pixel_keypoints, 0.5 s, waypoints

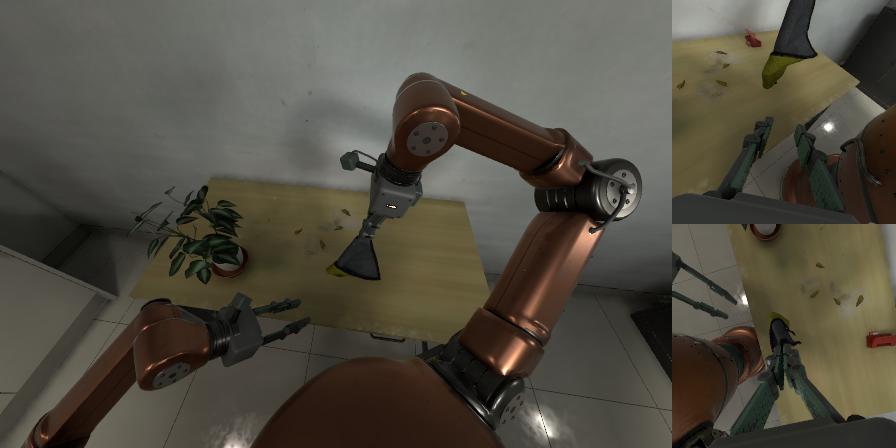R 67 21 506, -17 57 80, 13 -79 60, 2. L -98 224 560, 64 6 76, 54 67 -51, 40. Camera 743, 0 -60 -80

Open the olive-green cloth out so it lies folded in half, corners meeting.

R547459497529517502529508494 L416653501466648500455617500
